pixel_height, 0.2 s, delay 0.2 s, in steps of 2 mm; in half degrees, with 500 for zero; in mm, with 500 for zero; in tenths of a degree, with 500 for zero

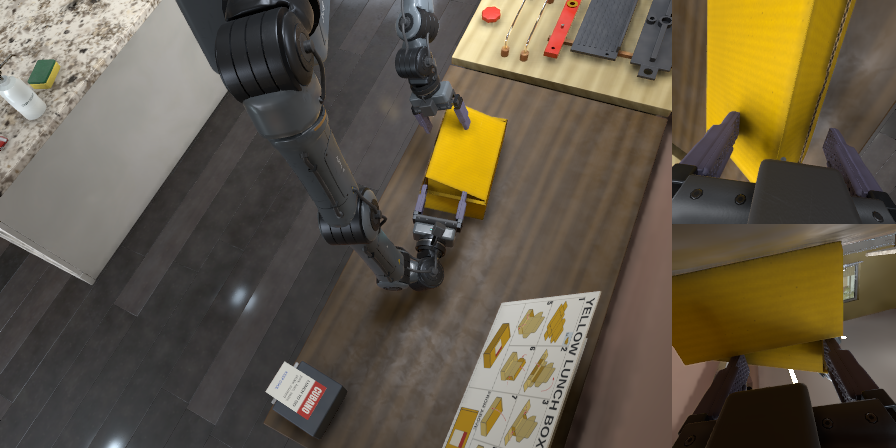R 70 1120 633, 29 -3 96, -96 0 29, 84. L 95 1106 828, 35 92 -20, -87 40 29, 94. Base. Camera 2015, -15 88 45, 99 17 0

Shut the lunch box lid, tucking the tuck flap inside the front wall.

R443195445498500501501 L439129441501500502500 B500500500
